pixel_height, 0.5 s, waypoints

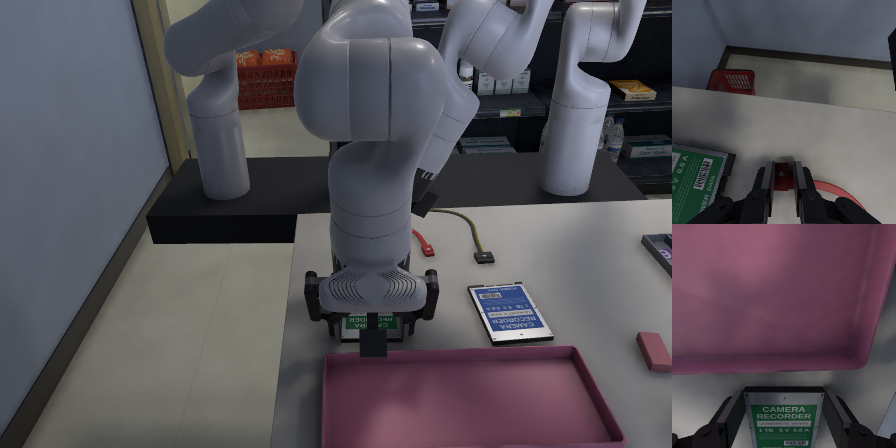R 21 416 444, 1 97 26, -100 0 4, 69. L 10 408 592, -51 86 -7, -13 0 99, 18. Camera 437, -2 53 85, 100 5 0

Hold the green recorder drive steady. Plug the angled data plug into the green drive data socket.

R370324021500500500490 L355236045500500500482
